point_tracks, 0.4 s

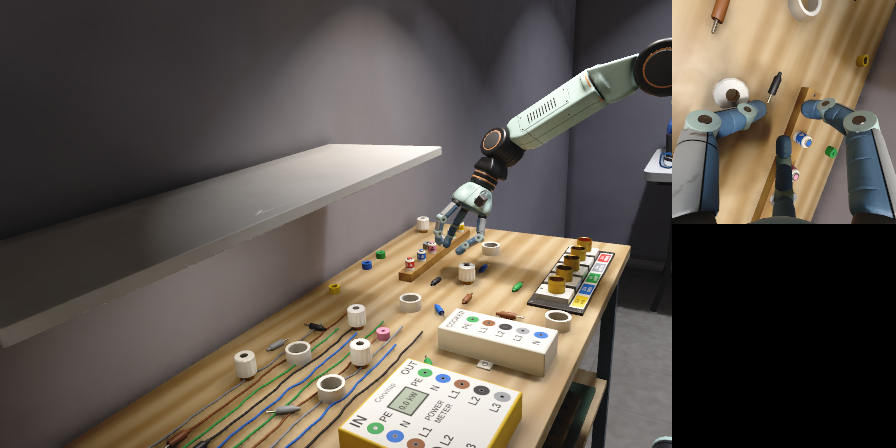R 265 45 1195, -47 88 9, -73 -43 53, 41, tips 0 -29 146, 24 14 146, -25 14 146. Base. Camera 514, -9 -95 -30
0: (473.4, 196.9, 1.185)
1: (459.5, 248.4, 1.179)
2: (437.5, 236.5, 1.211)
3: (0.000, -0.029, 0.146)
4: (0.024, 0.014, 0.146)
5: (-0.025, 0.014, 0.146)
base: (0.000, 0.000, 0.000)

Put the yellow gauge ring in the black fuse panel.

0: (436.3, 209.1, 1.168)
1: (414.1, 258.6, 1.168)
2: (396.9, 243.9, 1.206)
4: (0.024, 0.013, 0.146)
